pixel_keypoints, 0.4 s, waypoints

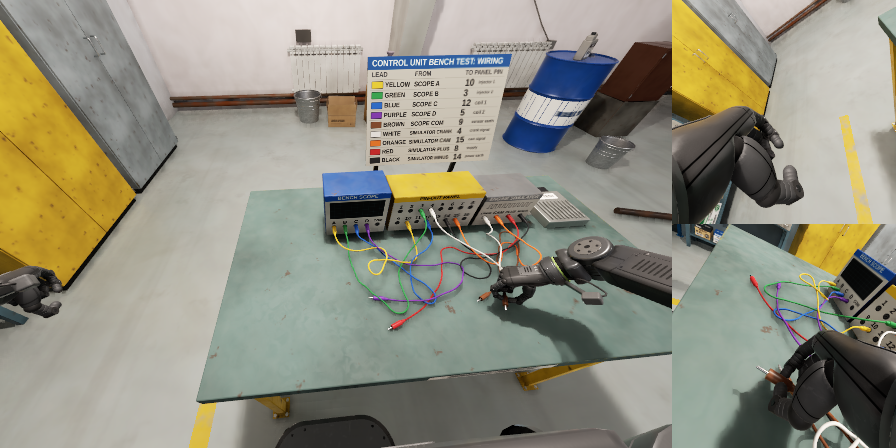R 422 193 596, -9 83 55, -91 -29 29, 0, tips 15 29 90, 16 46 92, 6 37 52, -9 35 47, -18 35 42. L -516 141 440, 4 67 74, 57 59 -57, 14, tips 14 -21 91, 14 -58 91, 5 -36 62, -9 -34 56, -18 -33 50. Base. Head -5 46. Camera 603, 0 -69 -72

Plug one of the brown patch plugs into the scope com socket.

R701506377674574384668570389t503521485i505479484m500500500r500500500l500500500 L154560498t500500500i500500500m500500500r500500500l500500500 B500500500 E501500
